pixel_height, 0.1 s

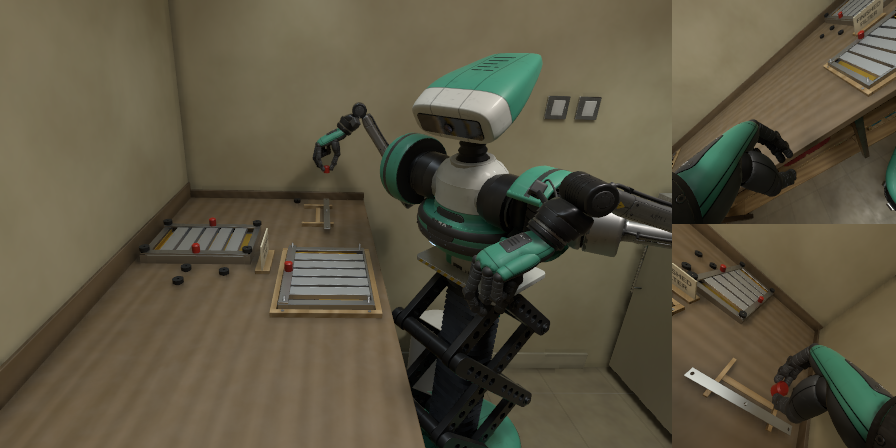R -23 385 1463, -1 100 0, -100 -1 -3, 14, tips 15 31 124, 24 58 125, 6 61 125, -10 43 56, -22 42 51. L 259 378 592, 1 100 1, 100 -1 5, 16, tips 15 -31 125, 23 -61 126, 7 -62 126, -10 -40 66, -21 -39 59. Base. Camera 573, 1 38 93, 100 -3 0

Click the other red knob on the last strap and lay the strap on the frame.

R327182129500499500486t502515496i498492497m500492497r500500500l500500500 L489305195500500500501t500500500m500500500r500500500l500500499 B500500500
